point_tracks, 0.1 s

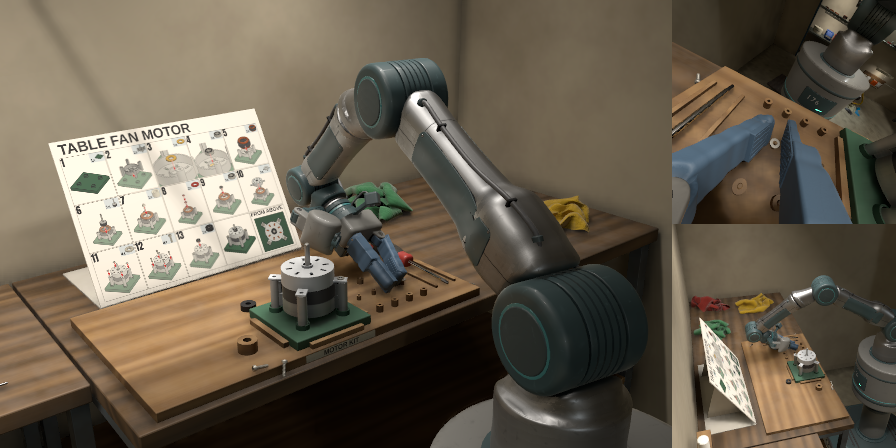R 92 98 1289, 55 71 -44, -71 13 -69, 14. Base. Camera 579, -2 -94 -35
0: (349.7, 230.3, 1.342)
1: (395.5, 278.7, 1.301)
2: (382.2, 282.3, 1.278)
base: (0.000, 0.000, 0.000)

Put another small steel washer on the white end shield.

0: (350.7, 230.6, 1.343)
1: (395.5, 279.3, 1.301)
2: (384.2, 282.4, 1.281)
